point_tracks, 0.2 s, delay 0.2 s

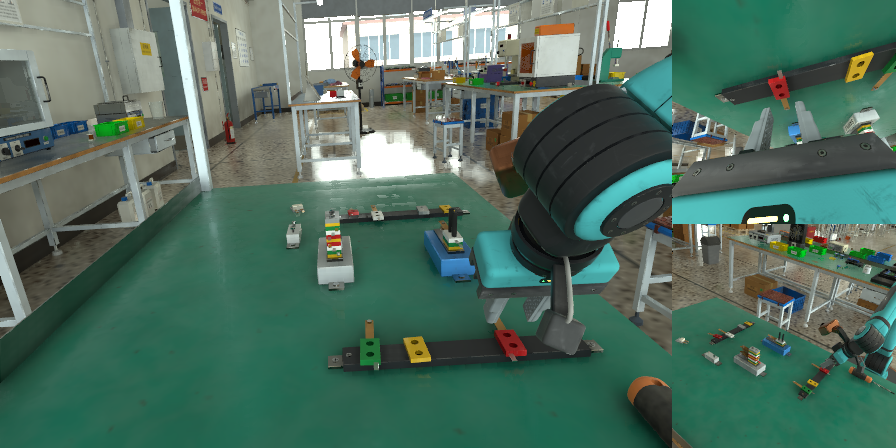R 191 93 480, 6 60 80, -100 5 4, 32. Base. Camera 314, -6 -94 -33
0: (546.3, 247.3, 0.384)
1: (535.5, 307.5, 0.479)
2: (486.6, 309.5, 0.481)
base: (0.000, 0.000, 0.000)

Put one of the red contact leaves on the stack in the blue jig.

0: (542.6, 274.6, 0.394)
1: (532.8, 328.2, 0.488)
2: (484.9, 330.2, 0.491)
